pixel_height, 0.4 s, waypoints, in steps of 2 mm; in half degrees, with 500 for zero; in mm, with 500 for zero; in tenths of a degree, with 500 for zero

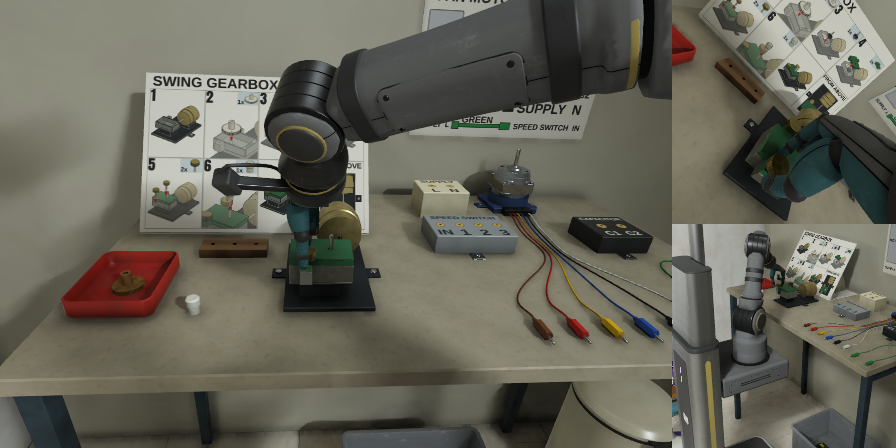R -29 241 426, 0 100 -1, 1 1 100, 15, tips 14 20 104, 12 59 106, 5 38 53. Base. Camera 1179, 2 42 91, 100 -4 0

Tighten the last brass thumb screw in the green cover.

R304251469499402501501t500499500i500500500m500499503 B500500500
